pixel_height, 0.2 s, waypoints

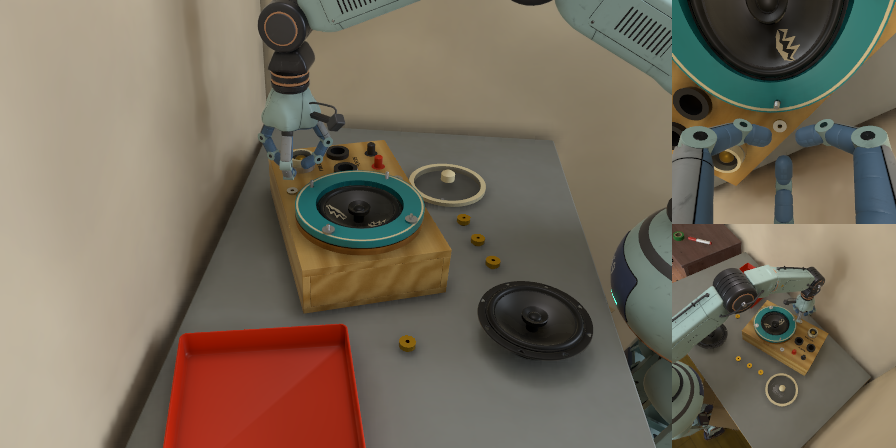R -69 547 936, 0 100 0, -92 0 -40, 28, tips 0 -22 133, 19 10 132, -19 11 132. Base. Camera 688, 0 58 82, 100 -1 0

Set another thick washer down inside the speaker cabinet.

R310185155499526499501t500500500i500500499m500500500 B500500500
